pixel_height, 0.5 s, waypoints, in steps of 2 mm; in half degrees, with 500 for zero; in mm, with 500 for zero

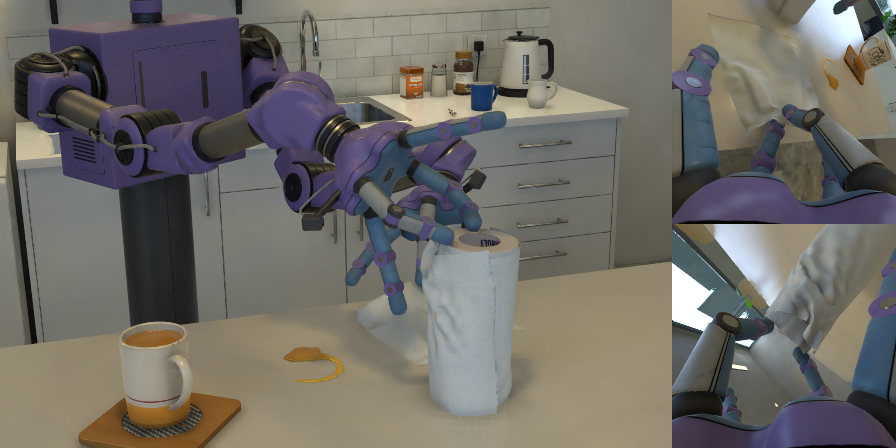R 137 382 1235, 72 46 -52, 58 2 82, 47, tips 0 -33 179, 146 0 158, 0 33 179, -146 0 158. L 124 566 1547, -21 53 -82, -19 -85 -50, 0, tips 0 10 182, 116 0 177, 2 -7 182, -115 0 177. Camera 1633, -1 29 96, 100 2 0

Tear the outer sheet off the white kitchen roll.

R455231622501500501501t500501499i500500500m503503501r499500500 L423279533t500465475i499500500m498550461r500500500
